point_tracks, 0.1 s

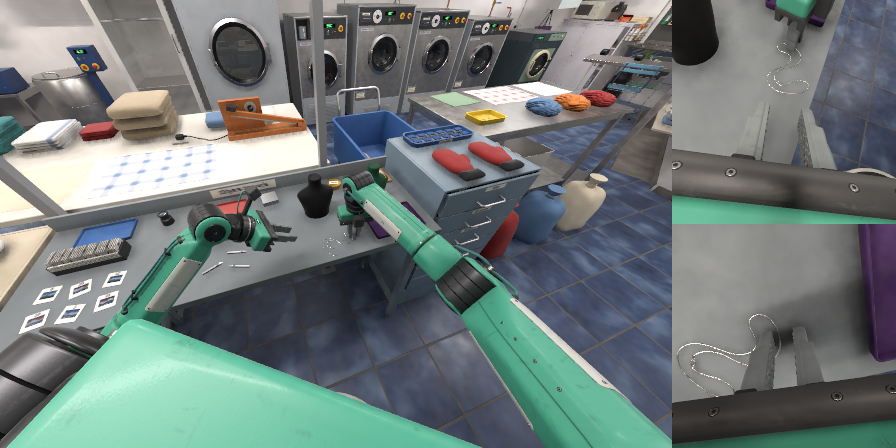R 63 35 793, -1 70 71, 98 -14 15, 18. L -130 26 629, 66 13 74, 54 61 -58, 28. Camera 1457, 0 -70 -72
0: (355.1, 207.2, 0.708)
1: (347.5, 233.6, 0.790)
2: (357.8, 232.0, 0.796)
10: (248.1, 227.8, 0.539)
11: (292.1, 238.0, 0.615)
12: (285.0, 227.2, 0.642)

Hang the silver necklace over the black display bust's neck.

0: (355.1, 209.0, 0.712)
1: (347.5, 235.0, 0.794)
2: (357.8, 233.4, 0.800)
